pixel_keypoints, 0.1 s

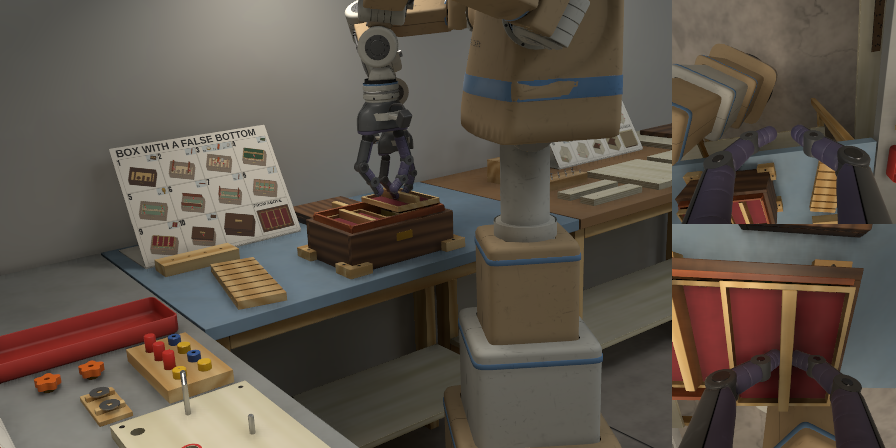R 146 -72 1821, 9 96 28, 83 -22 51, 5, tips 0 -9 145, 0 12 146. L 86 -65 1347, 7 96 27, -89 19 -42, 14, tips 0 15 146, 0 -15 146. Base. Camera 1381, -7 -96 -27

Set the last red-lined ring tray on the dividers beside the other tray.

R558384502558461503565459501t500526485i500460473 L545339500t500500500i500500500 B500500500
